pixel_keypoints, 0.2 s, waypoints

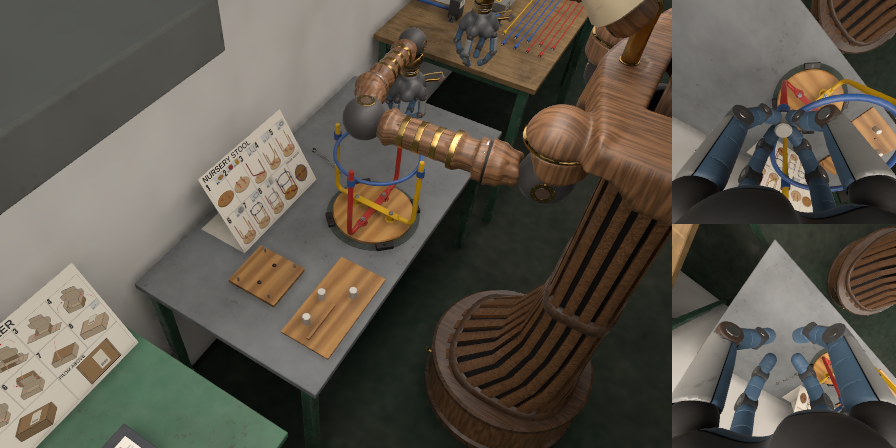R 474 -578 2087, -1 66 75, -57 62 -54, 40, tips 0 -30 179, 30 0 179, 0 30 179, -30 0 179. L 221 -345 1962, -1 65 76, 81 45 -38, 17, tips 0 17 178, 18 0 177, 1 -19 179, -18 -1 178. Base. Camera 1579, 1 -66 -75

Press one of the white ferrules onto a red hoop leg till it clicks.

R641205500638244502629258499t500500500i500500500m500500500r500500500 L570296501569343502563339499t500468477i457500464m499547461r545501462 B500500500
